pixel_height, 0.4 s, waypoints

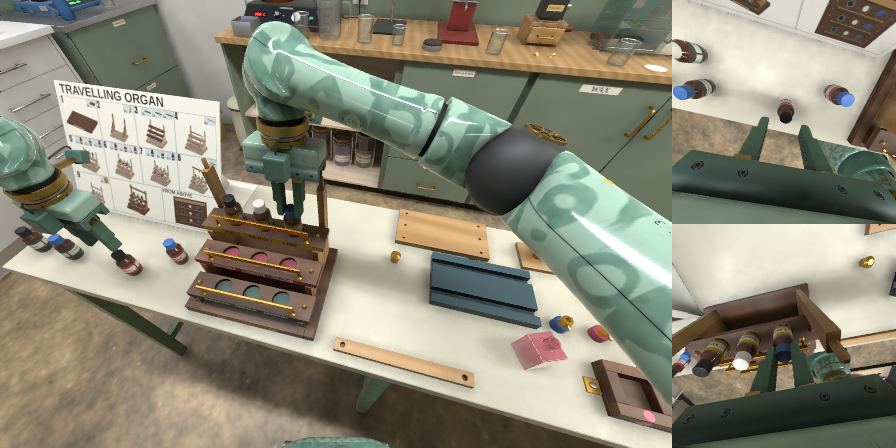R -78 330 313, -4 99 -16, 98 1 -22, 19. L -447 409 301, 0 100 -1, 97 0 -23, 42. Base. Head 0 50. Camera 518, 0 77 64, 100 0 0

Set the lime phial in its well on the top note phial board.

R289208186500500500481 L100240109500501500500 B500500500
